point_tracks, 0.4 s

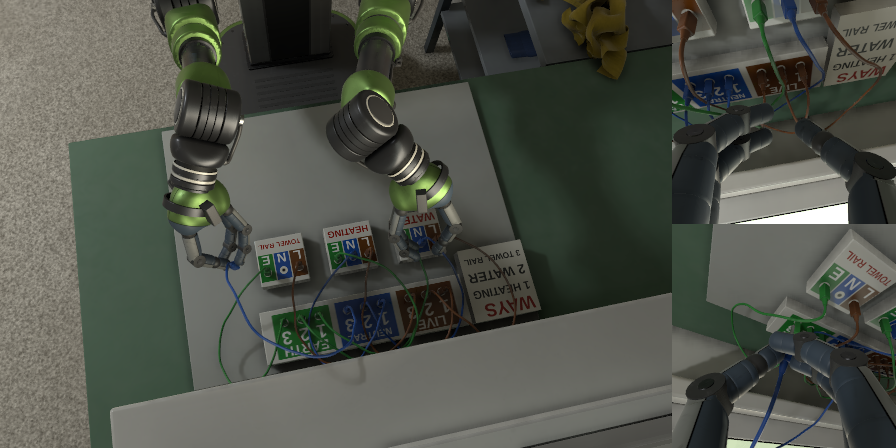R -166 53 842, 23 70 67, 71 -60 38, 0, tips 0 -8 145, 12 -3 142, -12 11 146. L 140 37 861, 16 78 61, 98 -9 -15, 18, tips 0 18 145, 12 -17 147, -12 -17 146. Base. Camera 992, 4 -28 -96
0: (195.1, 200.7, 0.761)
1: (221.7, 261.8, 0.838)
2: (231.9, 253.7, 0.846)
3: (0.000, -0.008, 0.145)
4: (0.012, -0.003, 0.142)
5: (-0.012, 0.011, 0.146)
10: (419.2, 183.8, 0.788)
11: (436.6, 245.8, 0.858)
12: (412.4, 247.6, 0.864)
13: (0.000, 0.018, 0.145)
14: (0.012, -0.017, 0.147)
15: (-0.012, -0.017, 0.146)
base: (0.000, 0.000, 0.000)

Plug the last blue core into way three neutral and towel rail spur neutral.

0: (255.5, 194.4, 0.784)
1: (266.6, 253.6, 0.864)
2: (277.5, 247.6, 0.871)
3: (0.000, 0.003, 0.140)
4: (0.012, -0.006, 0.140)
5: (-0.012, -0.011, 0.135)
10: (452.1, 170.8, 0.788)
11: (467.3, 233.7, 0.857)
12: (442.7, 235.8, 0.863)
13: (0.000, 0.019, 0.145)
